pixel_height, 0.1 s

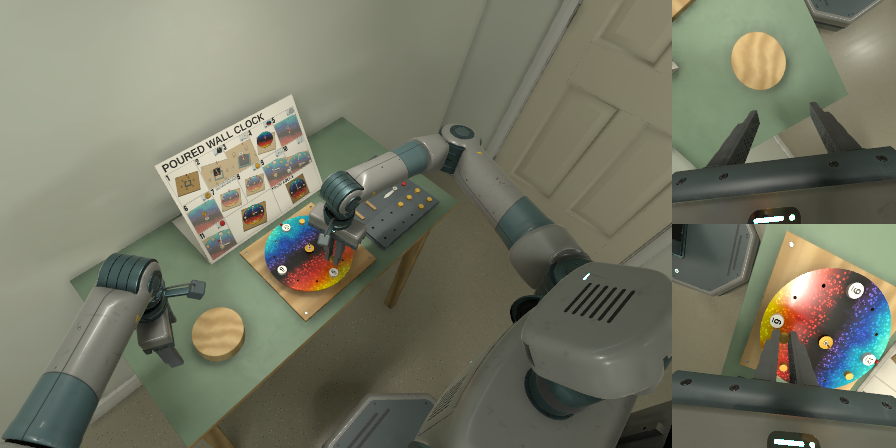R 66 906 546, 1 100 0, -86 1 51, 14. L -260 825 289, 0 100 0, 36 0 -93, 80. Base. Camera 980, 7 81 58, 100 -8 0

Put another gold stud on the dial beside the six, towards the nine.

R319268071500500501492 L171339155500500500500 B500500500
